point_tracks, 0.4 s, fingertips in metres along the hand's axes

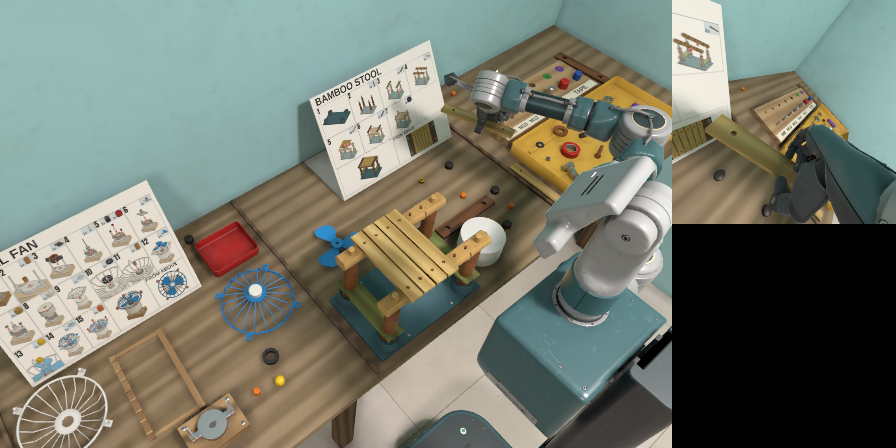R 388 -259 1441, 0 60 80, 56 -66 50, 14, tips 17 26 106, 17 67 107, 6 43 70, -10 40 63, -20 38 55. Base. Camera 1181, 0 -61 -80
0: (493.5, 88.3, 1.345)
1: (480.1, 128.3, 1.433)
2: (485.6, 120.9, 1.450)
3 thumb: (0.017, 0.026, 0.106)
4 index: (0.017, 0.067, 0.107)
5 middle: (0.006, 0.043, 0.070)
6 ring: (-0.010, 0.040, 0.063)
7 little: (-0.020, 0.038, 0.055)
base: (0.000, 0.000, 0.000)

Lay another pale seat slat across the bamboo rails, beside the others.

0: (495.8, 75.2, 1.290)
1: (484.1, 116.7, 1.380)
2: (485.0, 111.6, 1.392)
3 thumb: (0.017, 0.029, 0.105)
4 index: (0.018, 0.063, 0.105)
7 little: (-0.020, 0.038, 0.054)
